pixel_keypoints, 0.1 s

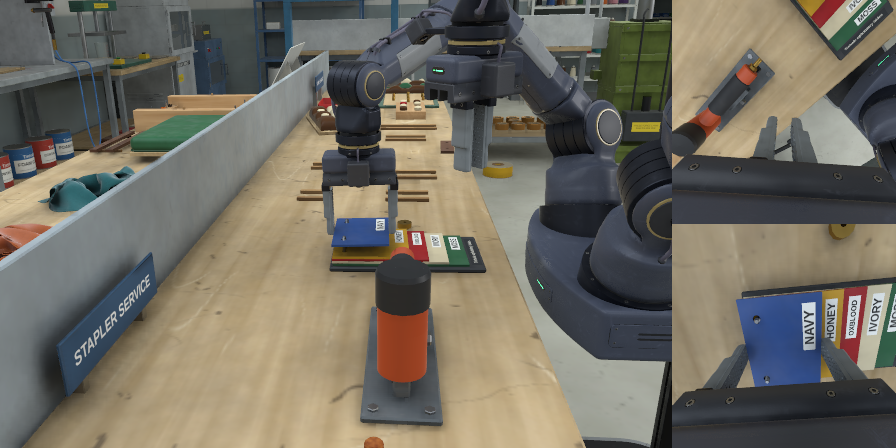R 41 3 989, 5 94 33, 100 -2 -8, 87. L 160 -77 730, 3 94 34, 82 -21 53, 16. Base. Camera 388, -2 -94 -34

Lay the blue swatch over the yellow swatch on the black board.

R523404504495512504555511505 L638246500643398500622405500 B500500500
